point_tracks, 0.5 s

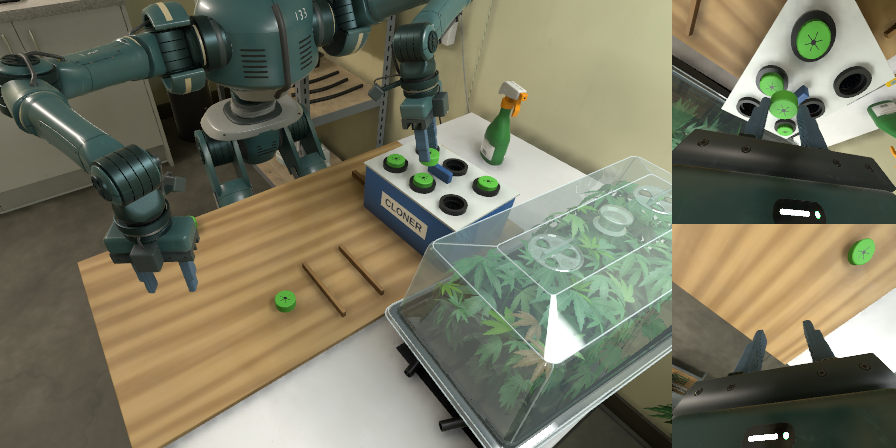R -257 92 653, -1 73 68, 100 -3 4, 52. L 186 -150 840, 24 77 59, 45 -63 64, 39. Base. Camera 681, 1 -73 -68
0: (147.7, 226.5, 0.571)
1: (147.4, 282.8, 0.652)
2: (194.1, 281.2, 0.654)
10: (420.0, 91.2, 0.769)
11: (431.6, 141.0, 0.859)
12: (422.7, 155.9, 0.821)
base: (0.000, 0.000, 0.000)

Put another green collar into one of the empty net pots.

0: (147.4, 226.4, 0.571)
1: (147.2, 282.7, 0.652)
2: (193.9, 281.0, 0.654)
10: (445.8, 122.4, 0.719)
11: (455.5, 172.3, 0.807)
12: (447.4, 189.1, 0.771)
